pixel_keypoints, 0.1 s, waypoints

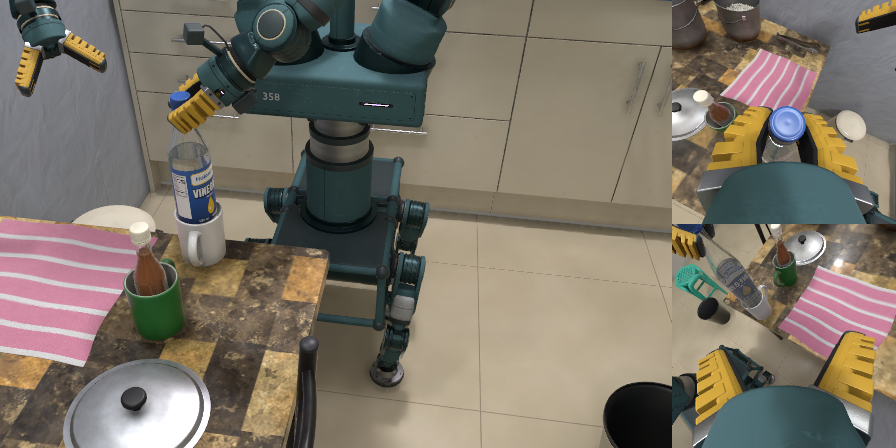R -449 -237 1121, 43 90 -5, -86 39 -33, 87. L -234 -167 1015, -80 54 25, -17 -61 78, 25. Camera 780, 1 -79 -62

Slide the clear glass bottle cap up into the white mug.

R202191500 L407276510348341501348351519
